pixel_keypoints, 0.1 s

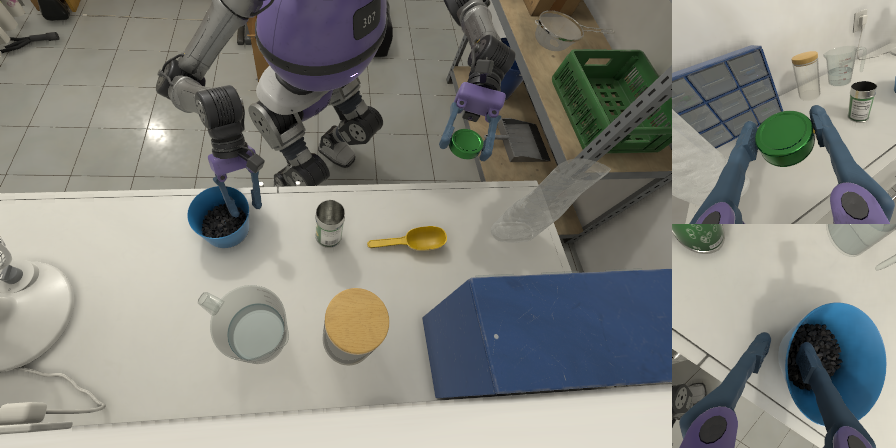R -197 -41 787, 10 85 52, -85 35 -40, 34. L 249 -150 697, -33 91 -25, -94 -32 10, 63. Camera 742, 5 -45 -89

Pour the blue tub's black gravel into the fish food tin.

R396395504421467503398480503 L643305500609373499647390501
